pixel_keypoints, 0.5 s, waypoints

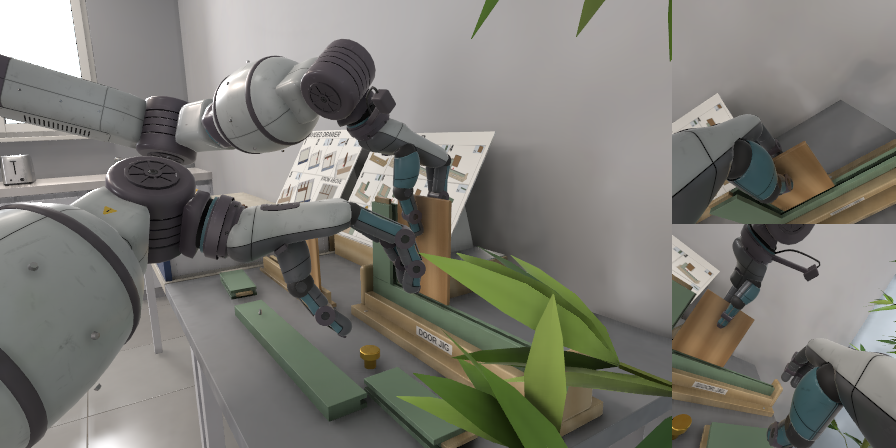R 40 82 502, 60 77 20, 80 -60 -8, 70, tips 21 13 153, 29 103 154, 6 103 155. L 135 -2 697, 10 97 21, -86 19 -48, 1, tips 21 -46 153, 30 -66 155, 6 -68 154. Base. Camera 342, -4 -98 -21

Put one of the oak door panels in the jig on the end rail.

R469484500m500500500 L580393506581510507588506504t504484495i499513495m501504499 B500500500
